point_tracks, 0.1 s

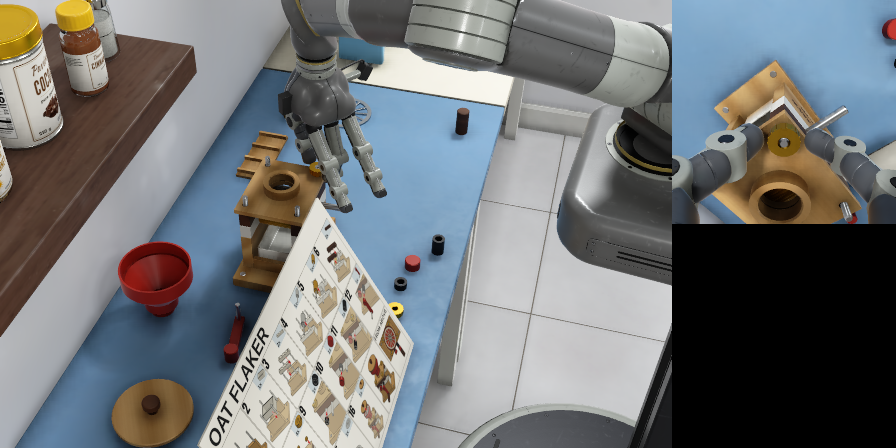R -28 -101 1491, 1 74 67, 56 56 -62, 31, tips 0 -28 175, 30 126 156, 0 27 178, -30 122 160. Base. Camera 1098, -1 -74 -67
0: (316.1, 99.0, 1.410)
1: (309.0, 152.4, 1.506)
2: (326.4, 169.0, 1.475)
3: (0.000, -0.028, 0.175)
4: (0.030, 0.126, 0.156)
5: (0.000, 0.027, 0.178)
6: (-0.030, 0.122, 0.160)
base: (0.000, 0.000, 0.000)

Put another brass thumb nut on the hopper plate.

0: (316.2, 98.9, 1.410)
1: (308.8, 152.1, 1.507)
2: (326.7, 169.2, 1.474)
3: (0.000, -0.029, 0.176)
4: (0.030, 0.125, 0.157)
6: (-0.030, 0.126, 0.156)
